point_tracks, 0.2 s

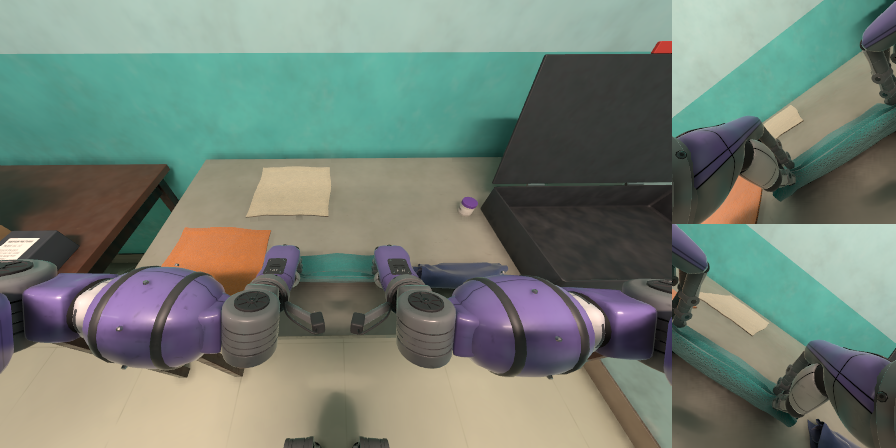R 96 109 502, 0 39 92, 0 -92 39, 0, tips 16 35 125, 23 50 126, 7 50 126, -13 47 122. L -91 109 502, 0 40 92, 0 92 -40, 2, tips 16 -36 125, 23 -54 127, 5 -53 126, -13 -47 122. Base. Head 0 49. Camera 518, 0 -66 -75
0: (389.7, 258.4, 0.392)
1: (378.1, 276.3, 0.498)
2: (377.4, 267.3, 0.506)
3: (0.016, 0.035, 0.125)
4: (0.023, 0.050, 0.126)
5: (0.007, 0.050, 0.126)
6: (-0.013, 0.047, 0.122)
10: (282.8, 258.1, 0.391)
11: (294.1, 276.6, 0.497)
12: (294.8, 266.7, 0.506)
13: (0.016, -0.036, 0.125)
14: (0.023, -0.054, 0.127)
15: (0.005, -0.053, 0.126)
16: (-0.013, -0.047, 0.122)
base: (0.000, 0.000, 0.000)
head: (0.001, 0.852)

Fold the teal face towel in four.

0: (389.7, 269.1, 0.393)
1: (377.9, 282.7, 0.501)
2: (377.2, 273.7, 0.508)
3: (0.019, 0.067, 0.111)
4: (0.018, 0.031, 0.116)
5: (0.005, 0.039, 0.120)
10: (283.3, 269.1, 0.392)
11: (294.2, 282.8, 0.500)
12: (294.8, 273.7, 0.508)
13: (0.019, -0.069, 0.111)
14: (0.019, -0.032, 0.117)
15: (0.005, -0.043, 0.120)
16: (-0.013, -0.048, 0.122)
